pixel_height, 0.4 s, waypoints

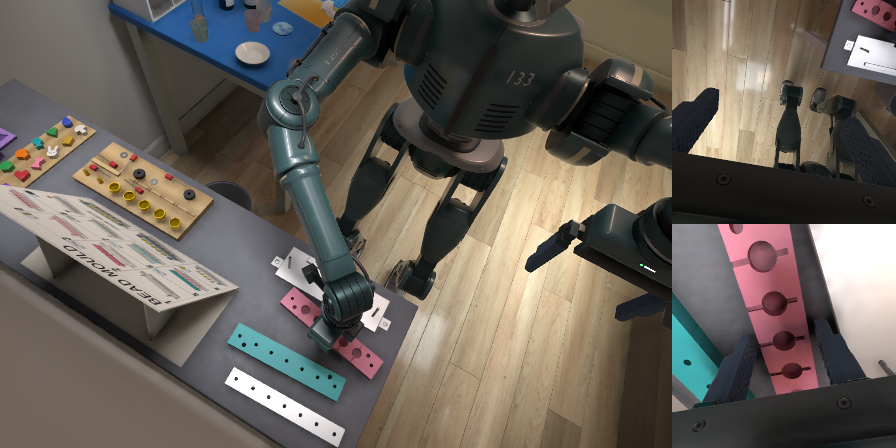R 88 752 184, 0 100 -1, 62 1 79, 53. L 363 414 167, 0 100 -1, -87 0 50, 110. Base. Camera 773, 11 86 49, 99 -13 0

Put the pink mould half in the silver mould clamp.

R330330022500501499485 L578285359501500500500 B500500500
